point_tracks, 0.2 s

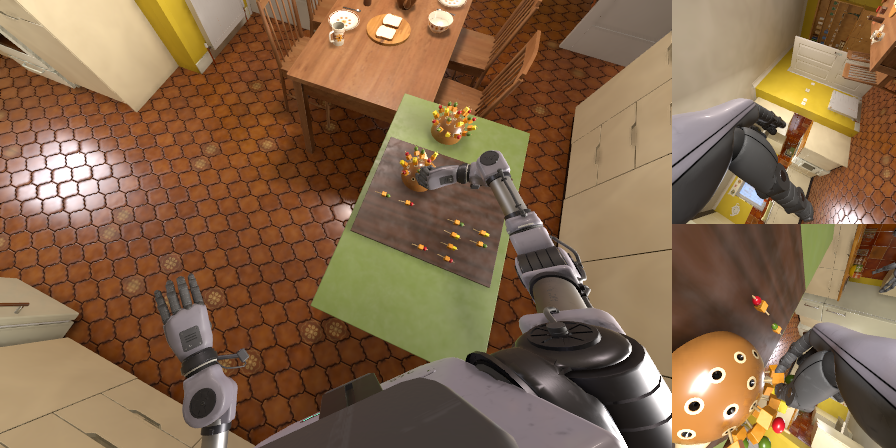R 317 -195 837, -39 -57 73, -80 60 4, 0, tips 12 37 123, 22 60 125, 5 45 63, -12 43 56, -28 40 50. L -355 186 549, -63 -27 73, -1 94 34, 96, tips 15 12 123, 26 -105 124, 5 -106 125, -16 -106 122, -40 -102 103. Base. Camera 840, 0 -31 -95
0: (443.7, 185.0, 0.750)
1: (422.0, 169.1, 0.836)
2: (417.7, 172.4, 0.837)
3: (0.012, 0.037, 0.123)
4: (0.022, 0.060, 0.125)
5: (0.005, 0.045, 0.063)
6: (-0.012, 0.043, 0.056)
7: (-0.028, 0.040, 0.050)
10: (199.6, 329.0, 0.462)
11: (195.1, 317.7, 0.569)
12: (185.0, 278.7, 0.529)
13: (0.015, 0.012, 0.123)
14: (0.026, -0.105, 0.124)
15: (0.005, -0.106, 0.125)
16: (-0.016, -0.106, 0.122)
17: (-0.040, -0.102, 0.103)
base: (0.000, 0.000, 0.000)

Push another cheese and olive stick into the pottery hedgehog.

0: (443.6, 185.0, 0.749)
1: (422.0, 169.1, 0.836)
2: (417.7, 172.4, 0.837)
3: (0.011, 0.038, 0.123)
4: (0.022, 0.061, 0.125)
6: (-0.012, 0.042, 0.056)
7: (-0.027, 0.040, 0.051)
10: (199.6, 329.0, 0.462)
11: (195.1, 317.7, 0.569)
12: (185.1, 278.7, 0.529)
